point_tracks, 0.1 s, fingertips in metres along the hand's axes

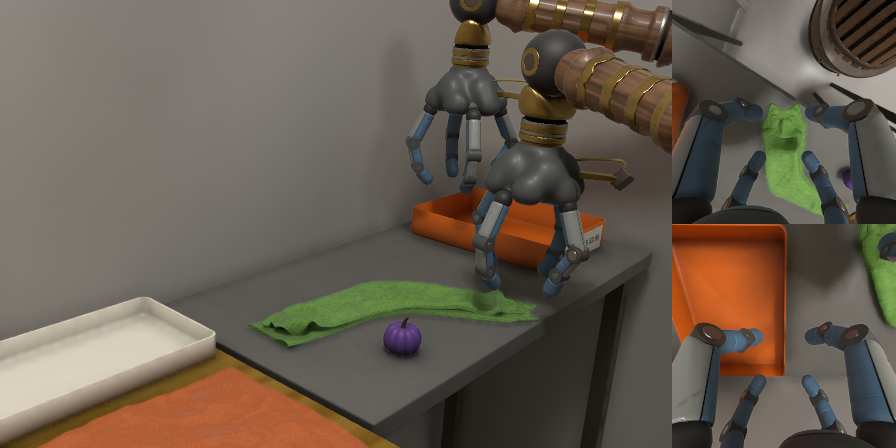R 207 -82 1249, -4 95 31, -100 -2 -6, 86, tips 0 -52 179, 53 0 179, 0 53 179, -53 0 179. L 253 65 1023, -8 95 31, 58 30 -76, 86, tips 0 53 179, 53 0 179, 0 -53 178, -53 0 178. Base. Camera 430, 4 -95 -31
0: (465.1, 102.4, 1.212)
1: (489.4, 174.8, 1.253)
2: (427.0, 173.2, 1.246)
3 thumb: (0.000, -0.052, 0.179)
4 index: (0.053, 0.000, 0.179)
5 middle: (0.000, 0.053, 0.179)
6 ring: (-0.053, 0.000, 0.179)
10: (533.1, 185.9, 0.986)
11: (550.1, 283.8, 0.983)
12: (490.7, 257.2, 1.064)
13 thumb: (0.000, 0.053, 0.179)
14 index: (0.053, 0.000, 0.179)
15 middle: (0.000, -0.053, 0.178)
16 ring: (-0.053, 0.000, 0.178)
base: (0.000, 0.000, 0.000)

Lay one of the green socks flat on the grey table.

0: (465.2, 102.6, 1.212)
1: (489.7, 174.9, 1.253)
2: (427.0, 173.3, 1.246)
3 thumb: (0.000, -0.053, 0.179)
4 index: (0.054, 0.000, 0.178)
5 middle: (0.000, 0.054, 0.178)
6 ring: (-0.052, 0.000, 0.179)
10: (532.4, 186.2, 0.986)
11: (549.7, 284.1, 0.983)
12: (490.2, 257.5, 1.064)
13 thumb: (0.000, 0.052, 0.179)
14 index: (0.052, 0.000, 0.179)
16 ring: (-0.052, 0.000, 0.179)
